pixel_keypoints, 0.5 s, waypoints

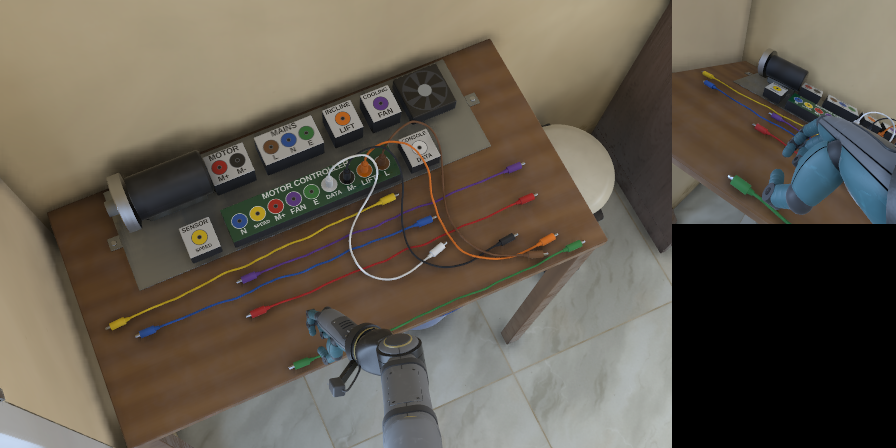R -32 190 1369, -36 46 81, -42 -86 30, 10, tips 14 23 90, 14 56 91, 6 37 62. Base. Camera 1424, -1 -35 -94

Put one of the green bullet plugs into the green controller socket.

R513651527484709519475681521t500500500i500500500m500500499 B500500500
